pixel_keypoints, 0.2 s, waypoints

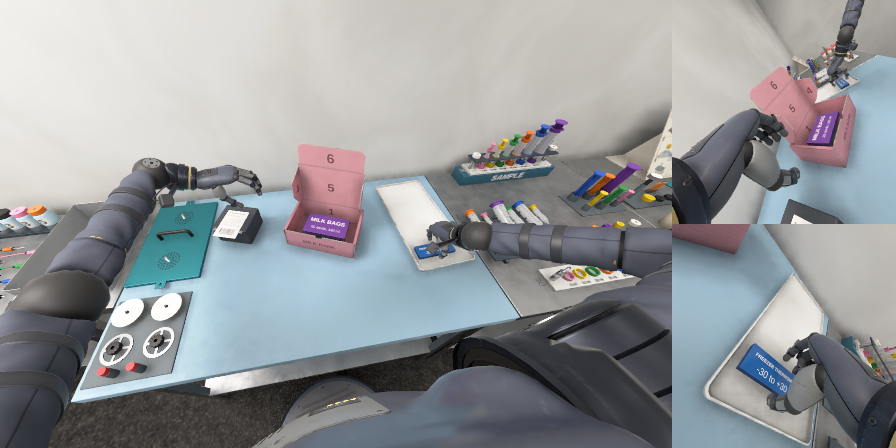R 333 75 749, 17 61 78, -23 -74 63, 39, tips 15 10 124, 15 84 125, 6 44 74, -10 41 66, -21 39 60. L -256 -77 656, 44 47 77, -81 58 11, 53, tips 15 -13 124, 21 -81 125, 4 -81 125, -12 -81 121, -28 -83 109. Base. Head -19 50. Camera 1507, 0 -65 -76

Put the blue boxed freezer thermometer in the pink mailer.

R604502510t500500500i500500500m500500500l500500500 L378420500404469499421450500t500500500i500500500m500499500r500499500l500500500 B500500500 E501500
